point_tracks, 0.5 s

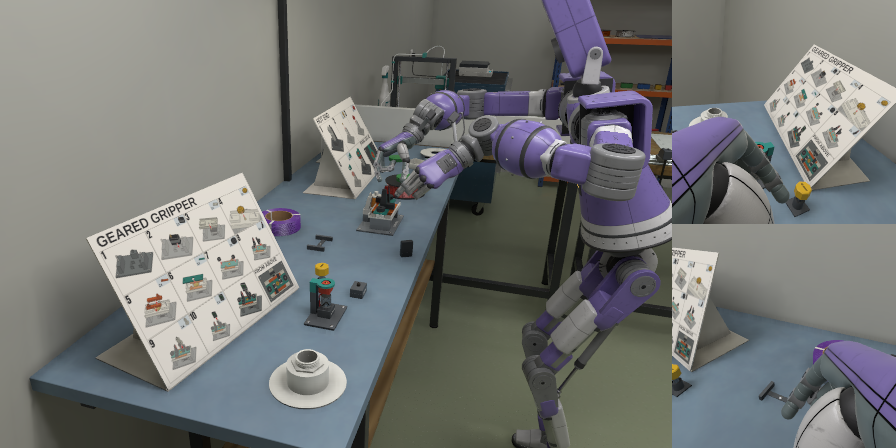R 152 -128 1526, -4 97 -22, -100 -3 5, 30, tips 15 16 124, 15 78 125, 6 43 74, -10 40 66. L 158 -80 1289, -60 50 63, 54 -32 77, 16, tips 14 -25 124, 15 -69 125, 6 -44 74, -10 -40 66. Base. Camera 657, 0 -92 -39
0: (390.6, 135.7, 1.552)
1: (399.0, 176.7, 1.524)
2: (380.9, 176.3, 1.527)
3: (0.015, 0.016, 0.124)
4: (0.015, 0.078, 0.125)
5: (0.006, 0.043, 0.074)
6: (-0.010, 0.040, 0.066)
10: (439.8, 159.3, 1.214)
11: (406.4, 186.6, 1.303)
12: (399.3, 190.9, 1.275)
13: (0.014, -0.025, 0.124)
14: (0.015, -0.069, 0.125)
15: (0.006, -0.044, 0.074)
16: (-0.010, -0.040, 0.066)
base: (0.000, 0.000, 0.000)

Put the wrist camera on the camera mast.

0: (390.7, 135.6, 1.553)
1: (399.0, 176.6, 1.525)
2: (381.1, 176.2, 1.528)
4: (0.015, 0.077, 0.125)
5: (0.006, 0.044, 0.074)
6: (-0.010, 0.040, 0.065)
10: (439.9, 159.2, 1.215)
11: (406.4, 186.4, 1.304)
12: (399.5, 190.7, 1.276)
13: (0.015, -0.025, 0.124)
14: (0.015, -0.068, 0.125)
base: (0.000, -0.034, 0.229)
